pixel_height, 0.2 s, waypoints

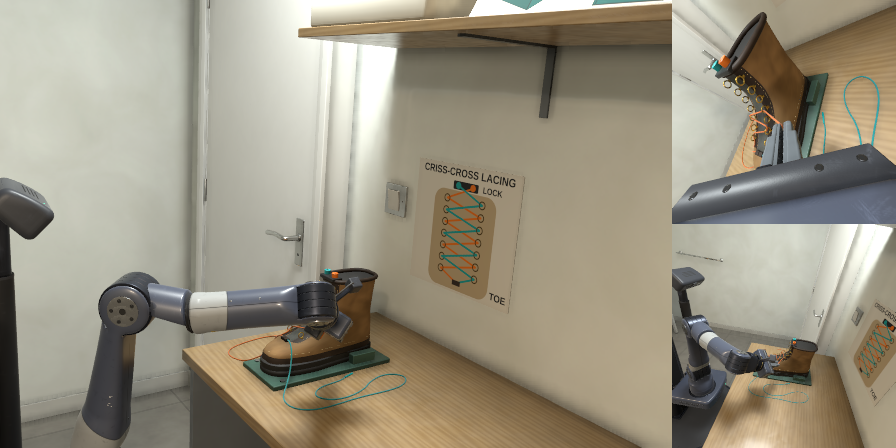R 13 500 1288, 11 51 85, 86 38 -34, 3. Base. Camera 642, 1 21 98, 100 -6 0

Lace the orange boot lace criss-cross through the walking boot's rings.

R325318157489526519497 B500500500
